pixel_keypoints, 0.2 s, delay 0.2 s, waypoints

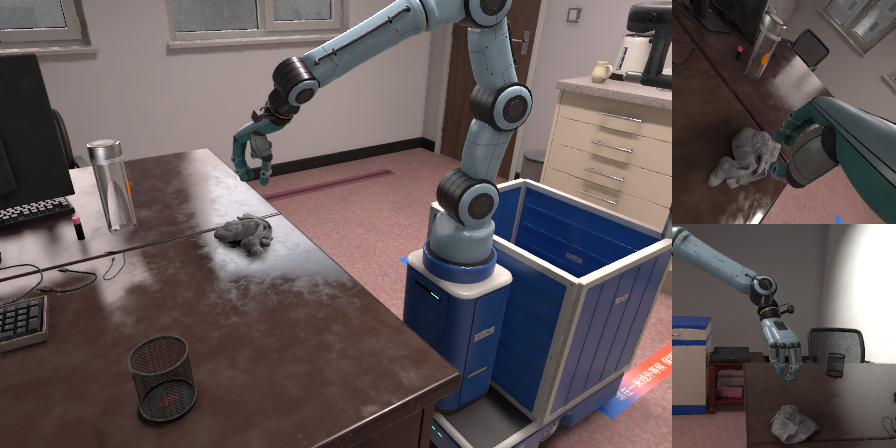R -194 -115 1095, 0 89 45, -81 -27 52, 36, tips 18 29 148, 28 83 149, 8 83 149, -12 48 79, -26 47 71. Camera 558, 0 -89 -45

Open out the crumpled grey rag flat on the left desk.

R424341562436415559417407560t500500500i500500500m500500500r500500500l500500501
